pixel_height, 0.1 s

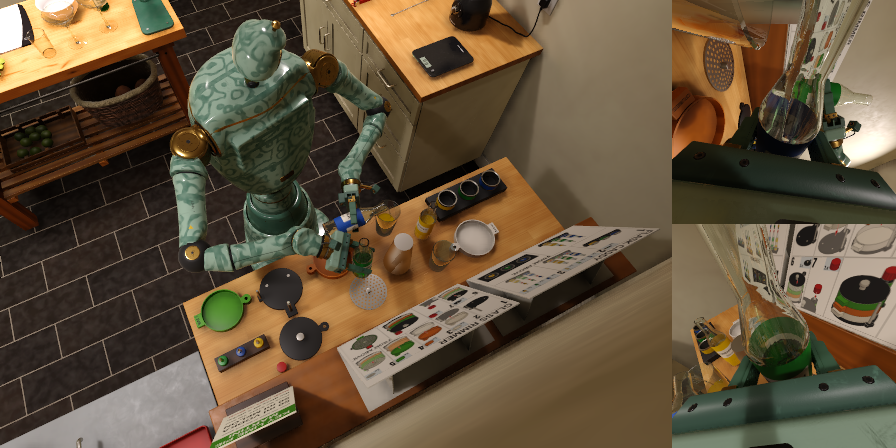R 92 1195 465, 93 35 -15, -16 -1 -99, 57. L 57 1275 621, 7 4 -100, -10 -99 -5, 57. Base. Camera 1444, 0 90 44, 100 0 0

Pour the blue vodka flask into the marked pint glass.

R367259249500500500490 L354224164503500496490 B500500500
